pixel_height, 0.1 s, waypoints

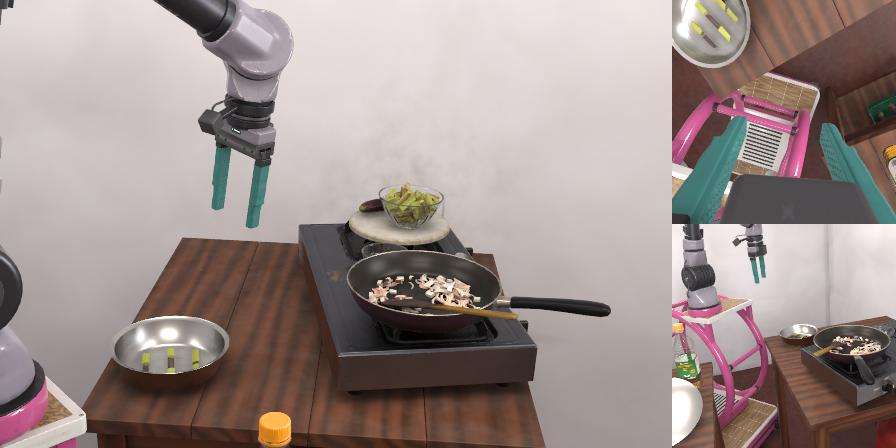R -133 453 1215, -13 99 6, 77 14 -62, 60. Camera 847, 1 36 93, 100 -3 0

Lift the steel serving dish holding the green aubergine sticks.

R240220369503495504500
